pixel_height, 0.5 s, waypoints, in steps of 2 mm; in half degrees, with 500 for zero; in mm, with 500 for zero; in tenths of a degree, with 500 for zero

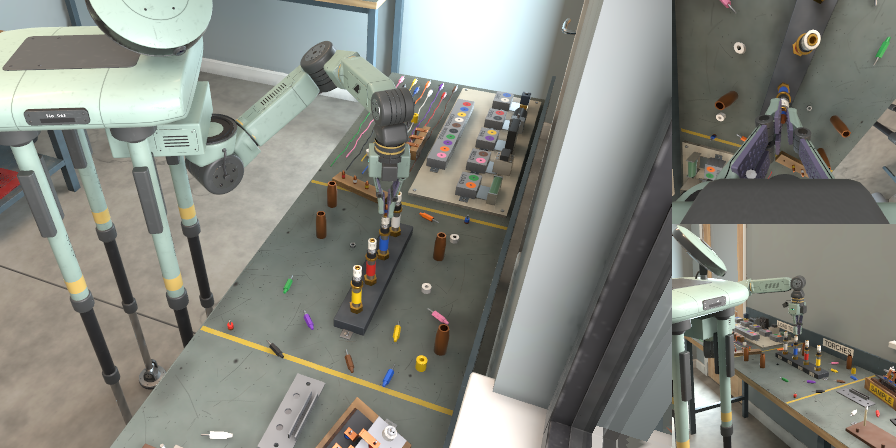R 111 826 1048, 0 100 0, -100 0 3, 6. Base. Camera 1854, 0 64 77, 100 0 0

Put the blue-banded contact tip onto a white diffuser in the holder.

R385205513500549500498 B500500500
